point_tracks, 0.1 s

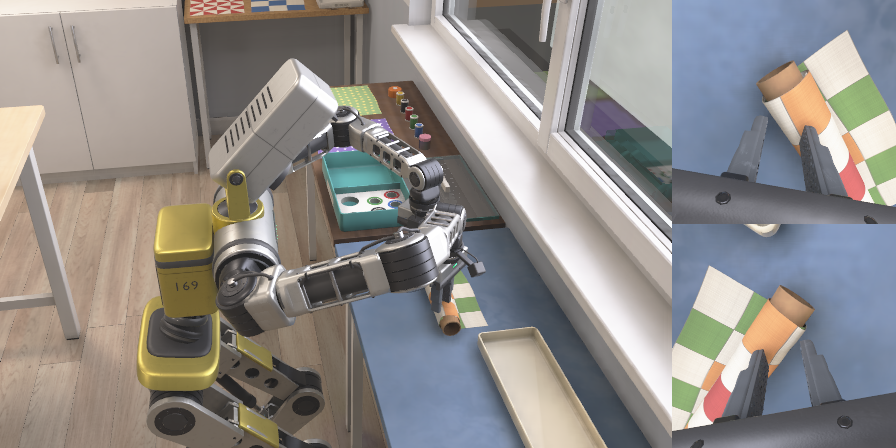R 224 165 1541, 1 84 55, -61 44 -66, 31. L 201 67 1701, 2 84 55, 80 32 -51, 31. Base. Camera 1045, -1 -84 -55
0: (444.2, 254.6, 1.475)
1: (446.4, 294.3, 1.558)
2: (434.1, 306.6, 1.524)
10: (422.9, 208.1, 1.636)
11: (429.7, 255.2, 1.688)
12: (411.0, 247.8, 1.714)
base: (0.000, 0.000, 0.000)

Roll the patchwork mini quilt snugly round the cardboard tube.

0: (445.5, 257.5, 1.480)
1: (447.4, 297.0, 1.563)
2: (435.2, 309.2, 1.529)
10: (425.8, 208.3, 1.637)
11: (432.3, 255.4, 1.689)
12: (413.5, 247.9, 1.715)
